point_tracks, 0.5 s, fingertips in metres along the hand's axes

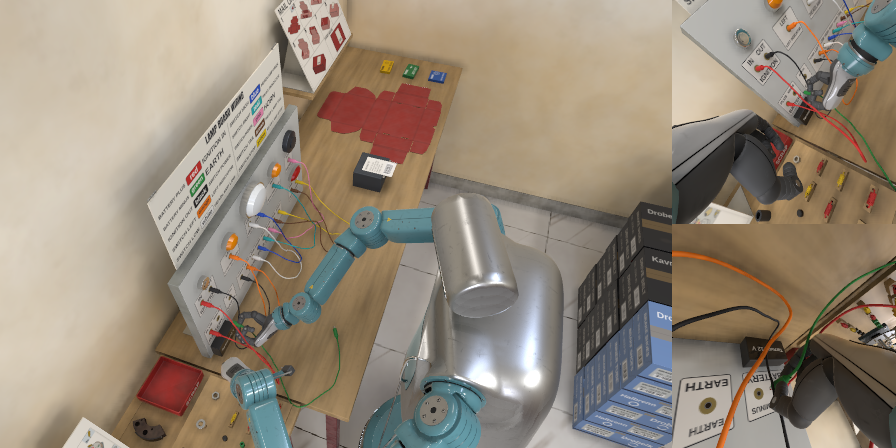R -282 283 1359, -95 -21 24, -20 98 10, 0, tips 17 35 106, 19 55 109, 6 45 63. L -229 392 1181, -1 64 77, 72 54 -44, 13, tips 18 -27 107, 18 -66 107, 6 -44 74. Base. Camera 1329, 0 -64 -77
0: (273.6, 335.4, 1.331)
1: (235.0, 320.4, 1.358)
2: (233.7, 327.2, 1.360)
3 thumb: (0.017, 0.035, 0.106)
4 index: (0.019, 0.055, 0.109)
5 middle: (0.006, 0.045, 0.063)
10: (233.7, 363.4, 1.088)
11: (245.4, 388.4, 1.174)
12: (236.9, 379.1, 1.188)
13 thumb: (0.018, -0.027, 0.107)
14 index: (0.018, -0.066, 0.107)
15 middle: (0.006, -0.044, 0.074)
base: (0.000, 0.000, 0.000)

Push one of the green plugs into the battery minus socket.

0: (266.2, 333.6, 1.336)
1: (228.0, 318.7, 1.364)
2: (226.7, 325.5, 1.366)
3 thumb: (0.020, 0.054, 0.094)
4 index: (0.023, 0.036, 0.095)
10: (233.6, 363.5, 1.088)
11: (245.3, 388.4, 1.174)
12: (236.8, 379.2, 1.188)
14 index: (0.018, -0.067, 0.107)
